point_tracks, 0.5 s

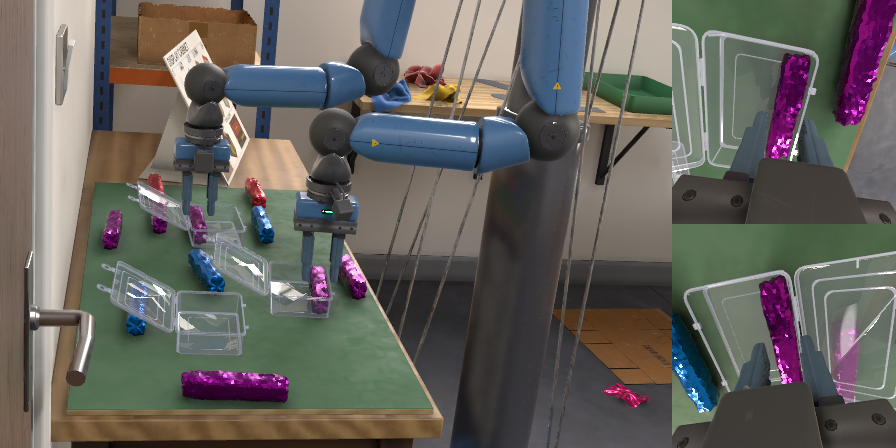R -247 -30 1847, -10 94 31, -97 -3 -24, 33. L -25 75 1610, -10 94 31, 99 7 10, 33. Base. Camera 639, 10 -94 -32
0: (201.6, 141.4, 1.809)
1: (212.2, 206.6, 1.853)
2: (182.6, 205.7, 1.840)
10: (326.2, 197.8, 1.572)
11: (335.6, 271.9, 1.612)
12: (302.0, 269.6, 1.607)
base: (0.000, 0.000, 0.000)

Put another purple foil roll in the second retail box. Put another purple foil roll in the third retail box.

0: (179.3, 109.2, 1.756)
1: (190.0, 177.5, 1.800)
2: (156.5, 175.0, 1.787)
10: (360.6, 165.7, 1.604)
11: (370.5, 238.4, 1.648)
12: (335.2, 237.5, 1.636)
